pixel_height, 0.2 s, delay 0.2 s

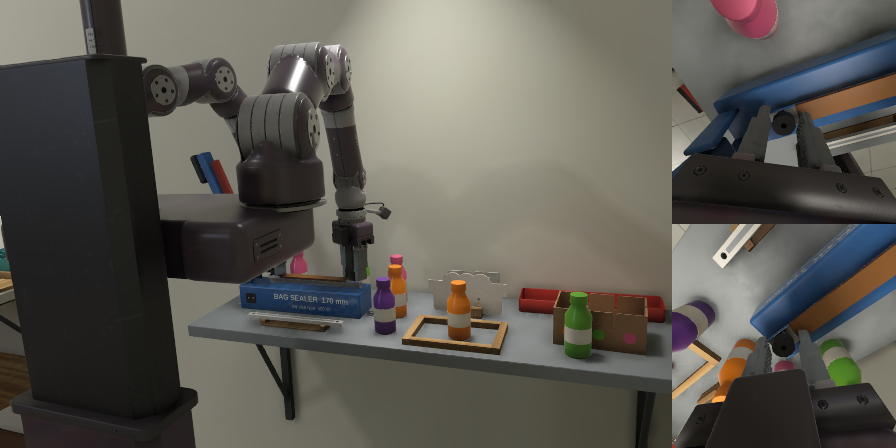R 21 374 1277, 0 100 0, -61 0 79, 35. L -172 374 1359, 0 100 0, 60 0 -80, 33. Base. Camera 472, -1 20 98, 100 6 0

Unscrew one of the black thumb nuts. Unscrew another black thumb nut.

R353272098500575500505 L274267098499573501507 B500500500
